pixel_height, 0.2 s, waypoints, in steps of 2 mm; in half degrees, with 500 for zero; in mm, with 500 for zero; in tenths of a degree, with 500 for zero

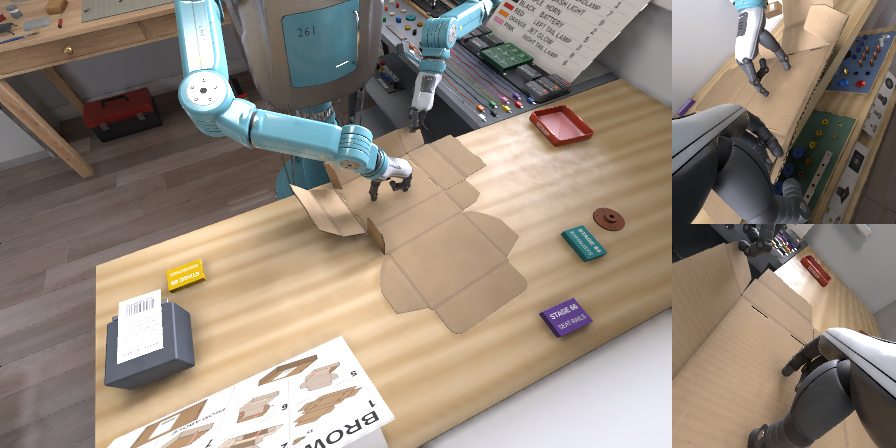R 109 612 488, 1 100 0, 95 -1 32, 47, tips 15 3 125, 15 87 126, 6 44 74. L 184 589 706, -13 99 5, 10 -4 99, 18, tips 17 -24 107, 17 -70 108, 6 -44 74. Base. Camera 1369, -4 84 54, 100 4 0

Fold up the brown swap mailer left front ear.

R388194372500500501485t500508500i500494500m500500498 L412130385493490490499t500500499i500499500m500500500 B500500500
